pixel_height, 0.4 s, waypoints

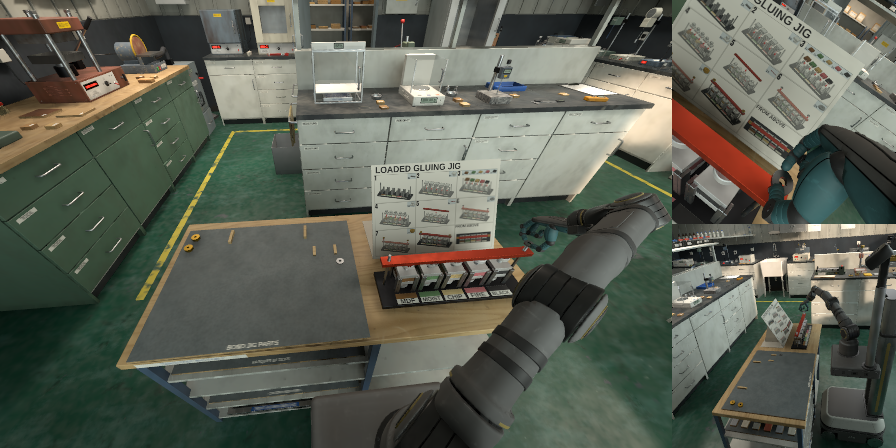R 514 483 460, -23 97 -6, -10 4 99, 10, tips 13 23 91, 15 53 92, 5 38 53. Base. Camera 632, 0 67 75, 100 0 0

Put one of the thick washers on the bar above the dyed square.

R524245141501501502490t500505498i501494497m500500500 B500500500
